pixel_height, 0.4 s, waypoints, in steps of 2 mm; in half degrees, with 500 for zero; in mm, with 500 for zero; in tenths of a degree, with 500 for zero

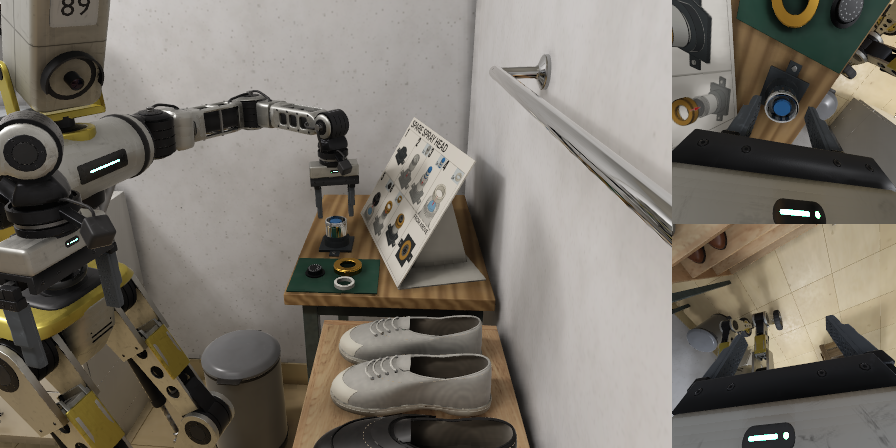R -308 329 503, 0 100 0, -31 0 -95, 110. L -20 464 1153, 0 100 0, -100 0 -8, 62. Base. Camera 1378, -2 39 92, 100 4 0

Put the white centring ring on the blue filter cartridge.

R077323525 L339242452500500500500
